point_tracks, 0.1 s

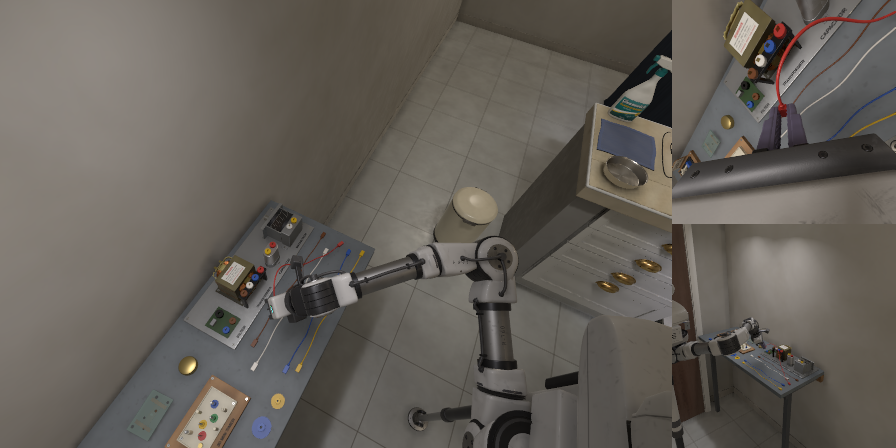R -148 199 848, -52 25 82, 80 -18 57, 10. Base. Camera 960, 7 -54 -84
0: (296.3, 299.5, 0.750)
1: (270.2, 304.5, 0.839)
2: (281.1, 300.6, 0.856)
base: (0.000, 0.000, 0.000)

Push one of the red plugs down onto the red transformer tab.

0: (298.7, 291.9, 0.760)
1: (269.9, 291.8, 0.847)
2: (276.5, 287.9, 0.860)
